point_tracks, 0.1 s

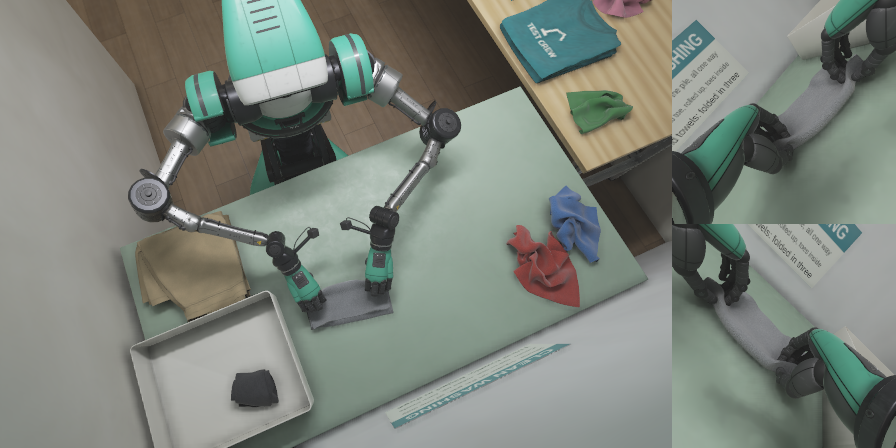R -57 212 1176, 18 49 85, 53 68 -50, 7, tips 17 42 119, 21 63 124, 4 65 123, -13 66 122, -28 68 109. L 102 173 1182, -1 54 84, 10 -84 53, 10, tips 17 -40 120, 20 -62 124, 4 -67 124, -13 -67 122, -27 -69 109. Base. Camera 1206, -2 -29 -96
0: (306.0, 280.0, 1.073)
1: (313.4, 291.4, 1.182)
2: (318.1, 298.4, 1.169)
3: (0.017, 0.042, 0.119)
4: (0.021, 0.063, 0.124)
5: (0.004, 0.065, 0.123)
6: (-0.013, 0.066, 0.122)
7: (-0.028, 0.068, 0.109)
10: (373.1, 263.2, 1.080)
11: (369.6, 276.9, 1.190)
12: (369.0, 286.1, 1.174)
13: (0.017, -0.040, 0.120)
14: (0.020, -0.062, 0.124)
15: (0.004, -0.067, 0.124)
16: (-0.013, -0.067, 0.122)
17: (-0.027, -0.069, 0.109)
base: (0.000, 0.000, 0.000)

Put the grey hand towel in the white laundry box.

0: (306.2, 280.7, 1.072)
1: (314.6, 293.2, 1.180)
2: (318.0, 298.4, 1.169)
3: (0.017, 0.049, 0.117)
4: (0.020, 0.053, 0.121)
5: (0.004, 0.060, 0.122)
6: (-0.013, 0.061, 0.122)
7: (-0.028, 0.063, 0.109)
10: (373.2, 263.5, 1.080)
11: (369.6, 279.0, 1.186)
12: (369.2, 285.2, 1.176)
13: (0.018, -0.056, 0.114)
14: (0.020, -0.052, 0.120)
15: (0.004, -0.061, 0.122)
16: (-0.013, -0.062, 0.122)
17: (-0.027, -0.064, 0.109)
